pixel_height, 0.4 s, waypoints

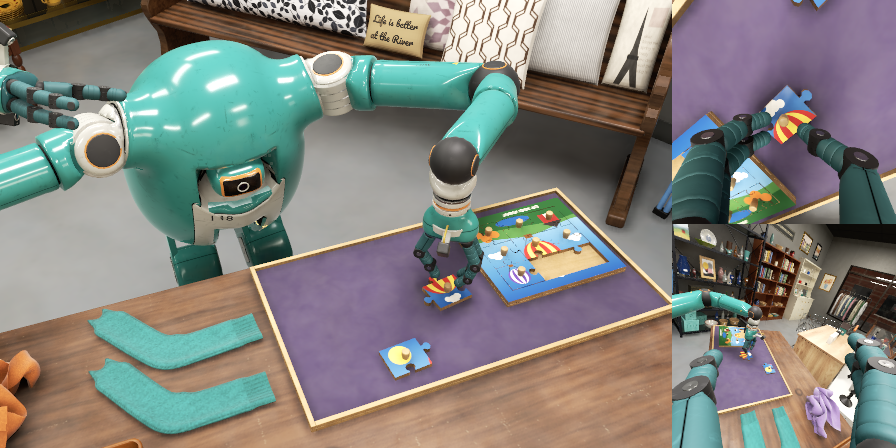R -323 434 752, 98 12 -13, -8 -36 -93, 126, tips 0 -75 146, 12 74 147, -12 74 147. L 181 811 812, 5 100 -2, -94 6 33, 27, tips 0 23 146, 12 -21 146, -12 -21 147. Base. Camera 873, -1 65 76, 100 2 0

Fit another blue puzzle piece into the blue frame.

R091102439500500500500 L447274058500500500501t500500500i500500500m500500500 B500500500
